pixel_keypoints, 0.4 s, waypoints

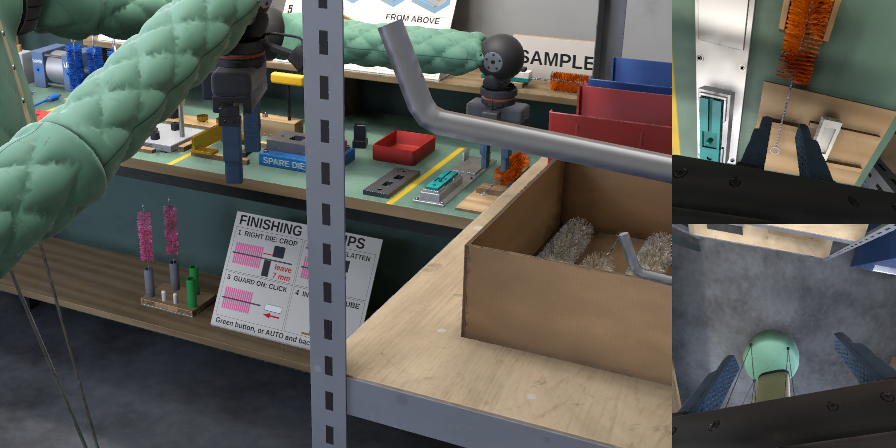R -116 -84 1308, 1 92 38, -11 38 -92, 110. L 308 -118 2023, 1 92 38, 88 17 -44, 28. Base. Camera 726, -1 -92 -38

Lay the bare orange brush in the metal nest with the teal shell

R403259500 L664341519673431519650425519 B500500500
